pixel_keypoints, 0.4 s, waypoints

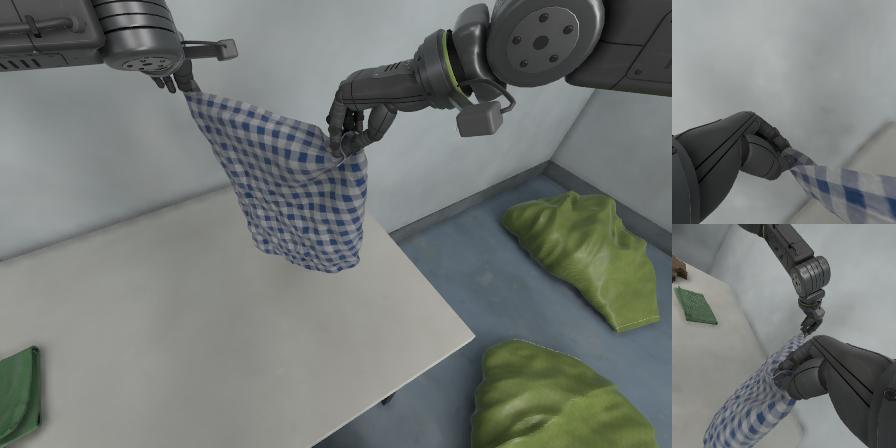R 14 -87 360, -26 55 79, -88 -47 4, 0, tips 13 45 100, 19 49 106, 3 45 105, -11 40 102, -24 42 92. L -229 -211 469, -14 35 93, 33 90 -29, 0, tips 13 -37 102, 17 -47 106, 4 -45 104, -11 -42 103, -23 -43 92. Base. Head 0 49. Camera 1459, 0 -66 -75

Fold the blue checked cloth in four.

R546214642518361609505349610t501502499i498488496m501497498r500501500l500500500 L325172579354290561352276560t500492497i500509497m500500500l500500500 B500500500
